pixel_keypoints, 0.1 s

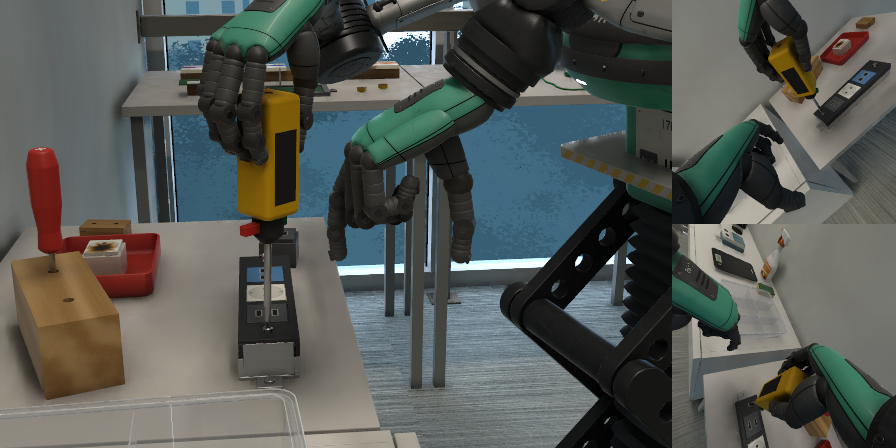R -53 -70 800, 0 96 29, -63 22 -74, 36, tips 16 20 124, 22 71 125, 5 71 125, -12 70 121, -28 67 109. L 48 17 719, 1 95 31, 100 1 -8, 54, tips 15 0 124, 15 -94 125, 6 -44 74, -10 -40 66, -22 -40 59. Base. Camera 394, -1 -95 -30

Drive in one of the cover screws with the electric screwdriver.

R433174502453380496421392510t502540485i498478493m500488496r501493498l500500500 L562301500611533500510531500t500500500i500500500m500500500r500500500l500500500 B500500500
